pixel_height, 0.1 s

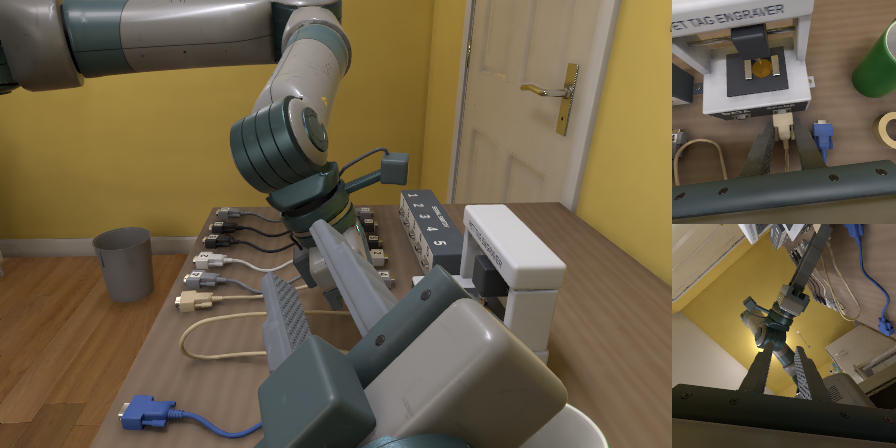R -19 147 270, -25 0 97, -68 71 -17, 36. L 70 336 431, 46 89 3, 6 0 -100, 31. Camera 373, 0 40 92, 100 0 0

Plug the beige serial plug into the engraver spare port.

R307268225500500500500 L407348036500500497490
